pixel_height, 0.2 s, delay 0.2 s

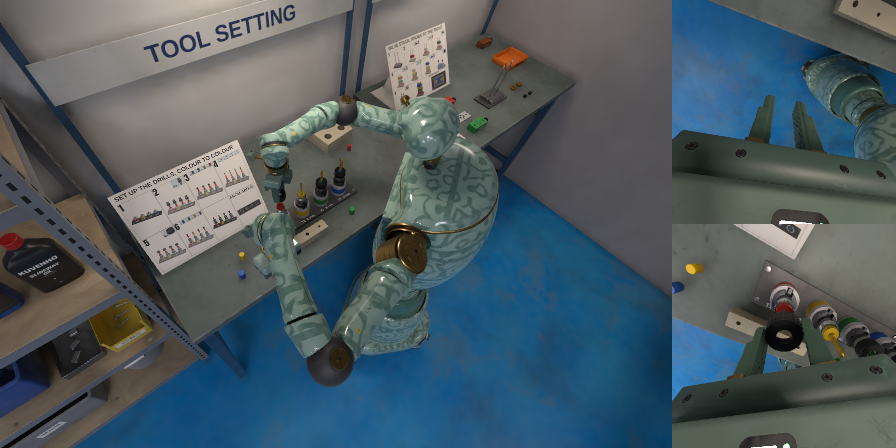R -127 878 700, -1 100 0, 20 0 98, 42. L -90 827 391, 0 100 0, 71 0 70, 24. Base. Camera 1069, 6 83 56, 100 -7 0

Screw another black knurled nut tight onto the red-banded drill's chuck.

R279201148500500500460 L280272242 B500500500
